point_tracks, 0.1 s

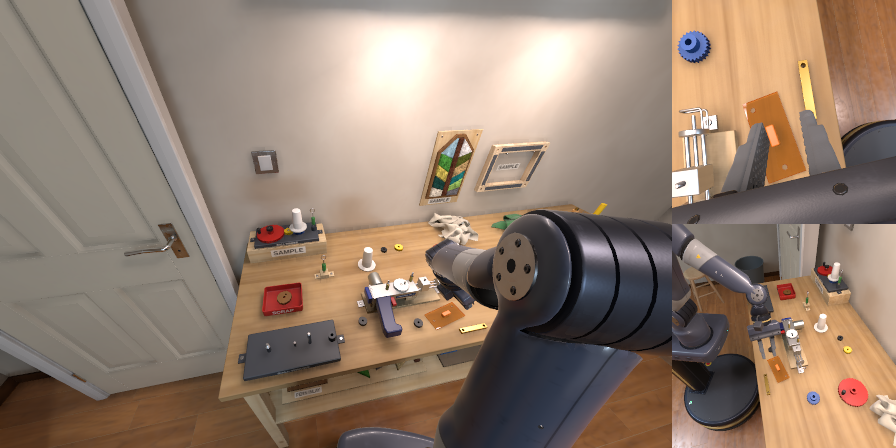R 362 216 641, 51 62 59, 30 52 -80, 30. Base. Camera 1501, 0 -81 -59
0: (453.2, 278.6, 0.570)
1: (455.0, 291.9, 0.661)
2: (468.1, 305.7, 0.621)
base: (0.000, 0.000, 0.000)

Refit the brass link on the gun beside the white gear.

0: (455.7, 296.6, 0.578)
1: (465.3, 303.2, 0.663)
2: (477.9, 318.2, 0.623)
